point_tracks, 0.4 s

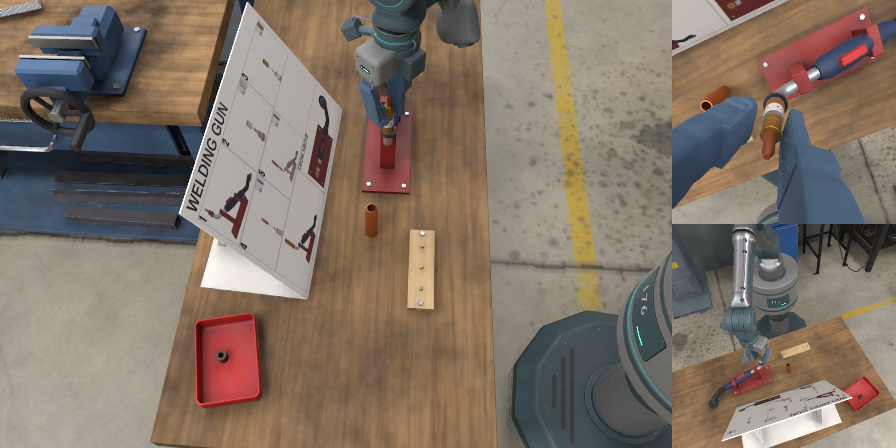R 91 -188 926, 6 50 87, 73 -61 30, 23. Base. Camera 928, -6 -49 -87
0: (394.4, 48.8, 0.822)
1: (382.3, 113.2, 0.920)
2: (401.4, 98.4, 0.933)
base: (0.000, 0.000, 0.000)

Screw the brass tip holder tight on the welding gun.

0: (393.0, 49.1, 0.822)
1: (382.1, 113.8, 0.919)
2: (399.1, 97.5, 0.933)
